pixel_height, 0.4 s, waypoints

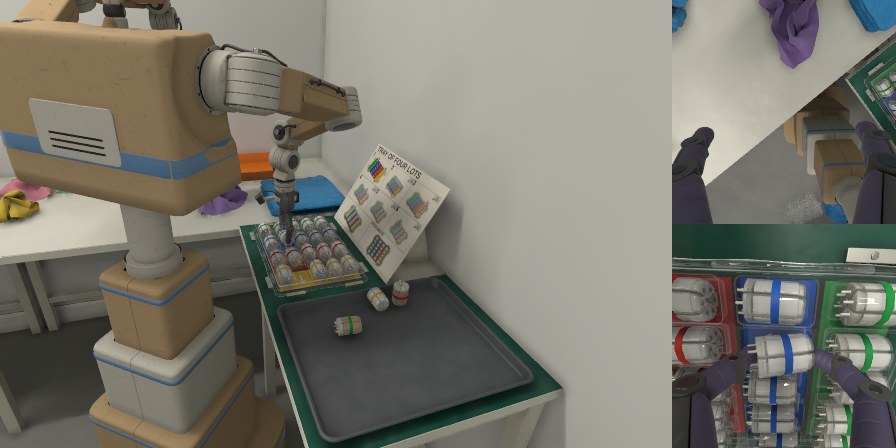R -125 590 1076, 0 100 0, -33 1 94, 47, tips 0 -32 146, 0 32 146. L -489 261 1284, 0 100 0, 94 0 -34, 126, tips 0 75 146, 0 -74 147. Base. Camera 634, 2 45 89, 100 -5 0

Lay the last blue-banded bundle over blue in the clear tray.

R285234041500500500485t500509498i500485497 L174103373 B500500500
